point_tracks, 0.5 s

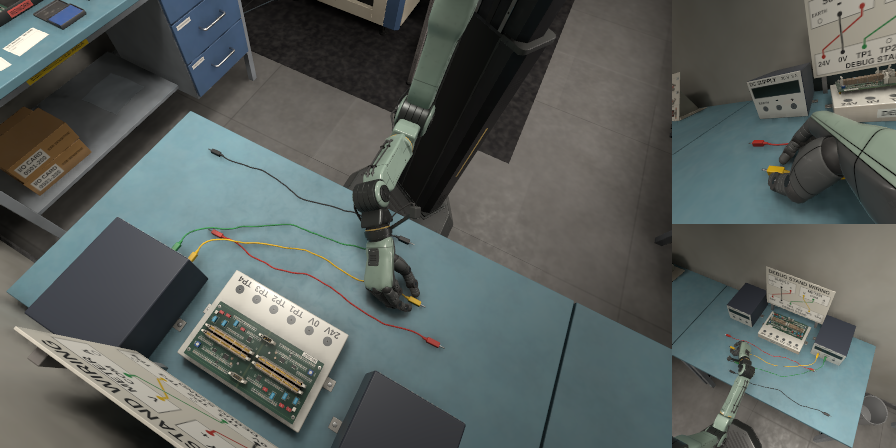R 176 178 814, 62 66 43, -48 75 -45, 8, tips 24 38 148, 21 77 150, 8 53 89, -13 48 79. Base. Camera 816, 4 -44 -90
0: (380.2, 266.9, 0.763)
1: (410.7, 292.2, 0.820)
2: (406.2, 302.1, 0.807)
3: (0.024, 0.038, 0.148)
4: (0.021, 0.077, 0.150)
5: (0.008, 0.053, 0.089)
6: (-0.013, 0.048, 0.079)
base: (0.000, 0.000, 0.000)

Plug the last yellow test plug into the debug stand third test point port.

0: (380.6, 268.5, 0.769)
1: (410.0, 294.8, 0.825)
2: (406.8, 301.8, 0.816)
3: (0.019, 0.042, 0.149)
4: (0.022, 0.068, 0.151)
5: (0.007, 0.053, 0.089)
